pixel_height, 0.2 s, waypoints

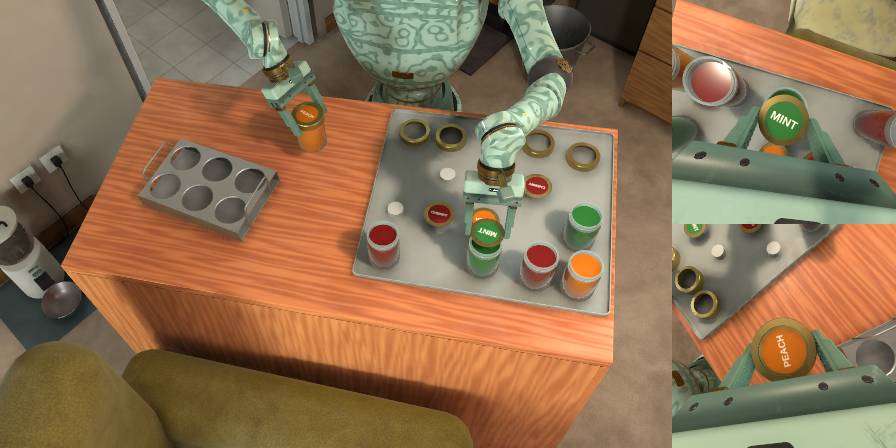R -162 1158 1042, 38 86 -33, -65 -1 -76, 74. L 202 1176 737, -7 92 -40, -98 1 18, 65. Base. Camera 1297, -7 84 55, 100 9 0

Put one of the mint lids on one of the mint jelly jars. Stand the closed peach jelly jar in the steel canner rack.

R281122142500543499489 L486235114499500500494 B500500500
